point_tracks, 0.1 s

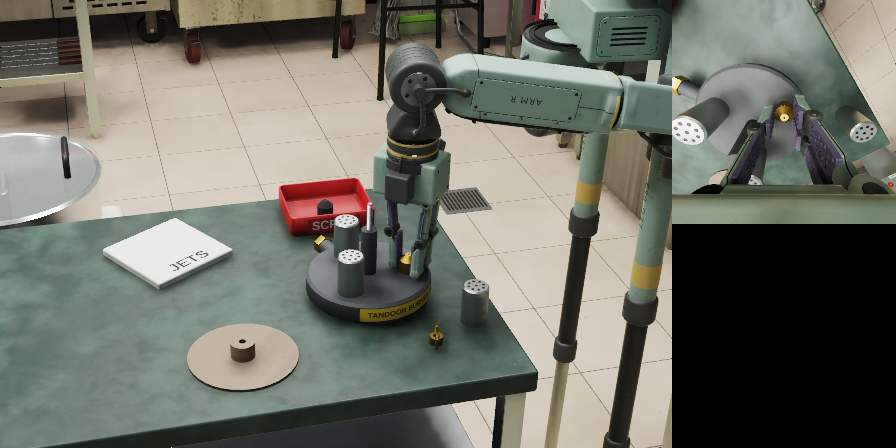R 94 41 1450, 0 87 49, 89 23 -40, 22. Base. Camera 803, 0 -87 -49
0: (410.6, 171.8, 1.391)
1: (392.6, 250.7, 1.459)
2: (422.2, 258.3, 1.442)
base: (0.000, 0.000, 0.000)

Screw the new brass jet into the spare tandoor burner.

0: (411.4, 171.8, 1.391)
1: (394.7, 250.2, 1.460)
2: (421.7, 259.0, 1.441)
